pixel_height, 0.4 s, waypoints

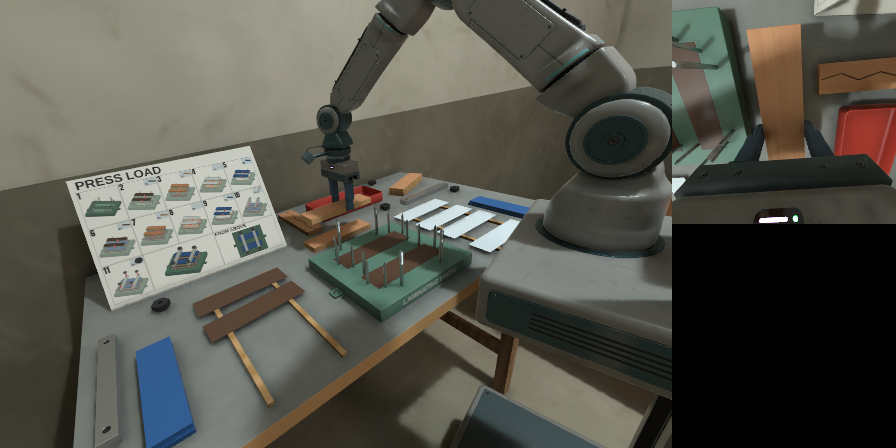R -12 305 800, 0 100 -1, -59 0 81, 54. Base. Camera 404, -4 42 91, 99 10 0

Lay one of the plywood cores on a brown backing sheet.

R355195138500500500489 B500500500
